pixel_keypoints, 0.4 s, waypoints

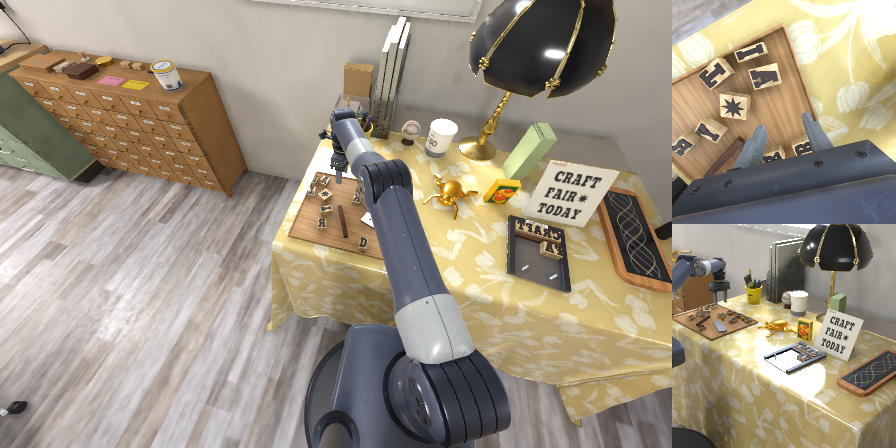R 22 -181 941, -1 55 83, 37 -77 52, 52. Base. Camera 751, 0 -56 -83

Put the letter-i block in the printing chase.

R505389508500438508507418507 B500500500
